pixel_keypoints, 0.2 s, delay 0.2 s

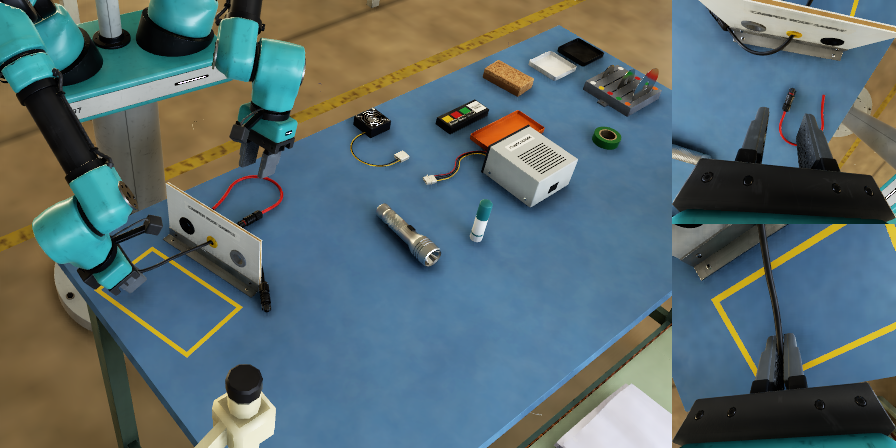R -353 96 1341, 31 46 84, 58 61 -54, 5. L -141 -108 1390, -25 83 51, -79 -48 39, 34. Camera 1081, 9 -71 -70

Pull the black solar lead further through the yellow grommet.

R258534500289562507304597492 L435319500410399500433419500
